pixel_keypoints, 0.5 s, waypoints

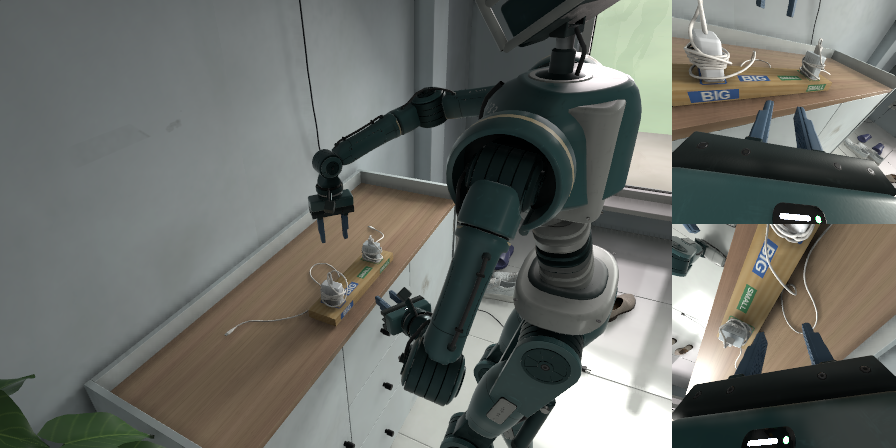R -5 31 1287, 8 86 50, -97 18 -16, 50. L 127 188 1211, -41 -28 87, 90 -29 33, 30. Base. Camera 809, -8 -86 -50

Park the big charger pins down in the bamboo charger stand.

R493451495512507496482515494 L575641500557604500540614500 B500500500
